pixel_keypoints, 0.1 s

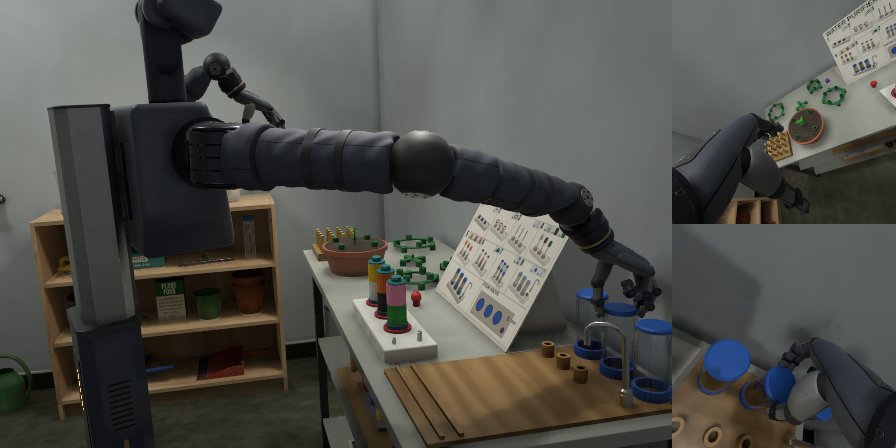R 500 149 1025, 5 98 20, 100 -6 3, 52, tips 15 11 125, 24 77 125, 7 78 126, -10 40 66, -22 39 60. L -207 -241 1628, 5 98 20, -93 12 -34, 96, tips 15 12 123, 21 -106 124, 4 -106 125, -13 -107 122, -28 -104 102. Base. Camera 502, -5 -98 -20

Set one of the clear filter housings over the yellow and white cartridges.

R785524499766624499798622499t500507500i500498500m500497499r500500500l500500499 L422304500 B500500500
